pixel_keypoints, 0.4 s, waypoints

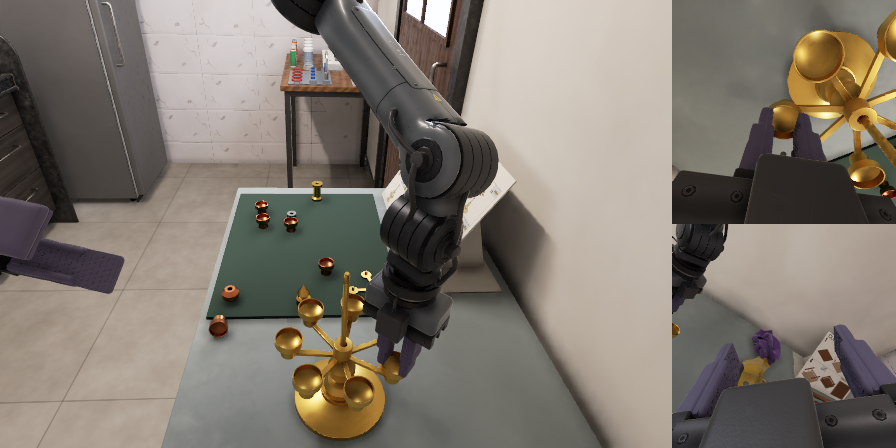R -172 19 266, 97 22 3, 10 -32 -94, 94. L 82 180 564, -5 83 55, -80 -37 48, 22. Base. Camera 597, 3 -84 -55

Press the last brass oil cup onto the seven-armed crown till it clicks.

R095480499268571499173499499 L571594503548684500572704503 B500500500
